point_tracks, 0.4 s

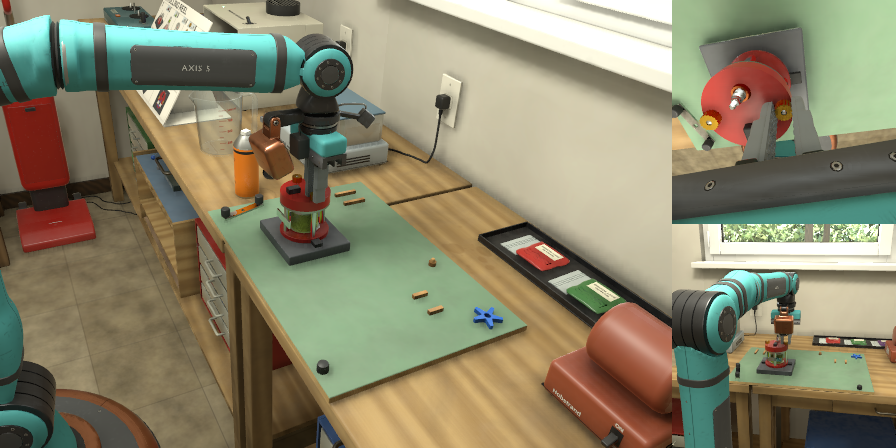R -37 -56 1028, -6 85 52, 53 47 -70, 17. Camera 621, 6 -85 -52
0: (317.0, 127.2, 0.965)
1: (308.9, 186.9, 1.041)
2: (319.5, 195.8, 1.015)

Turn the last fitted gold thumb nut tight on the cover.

0: (317.1, 127.3, 0.966)
1: (307.6, 185.6, 1.045)
2: (320.8, 197.1, 1.012)
